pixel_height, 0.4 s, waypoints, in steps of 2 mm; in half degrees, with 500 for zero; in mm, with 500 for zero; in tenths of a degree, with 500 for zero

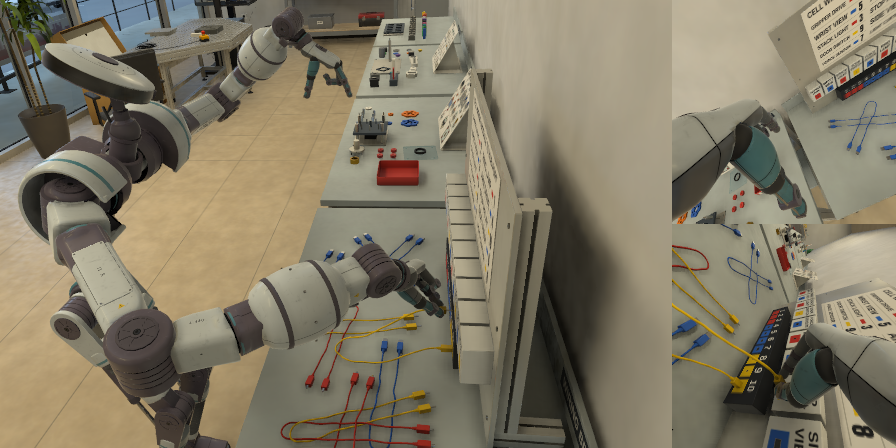R 181 792 963, 62 78 -7, 19 -7 98, 2, tips 21 42 153, 24 72 155, 9 56 79. L -60 520 1755, 0 100 0, -99 0 14, 85, tips 21 14 152, 22 -129 153, 8 -54 93. Base. Camera 1830, -3 50 86, 100 6 0

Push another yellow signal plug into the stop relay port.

R439304519500500500498t501509498i501491497m500500500 L327092655500500500499t500500500i500500500m500500500 B500500500
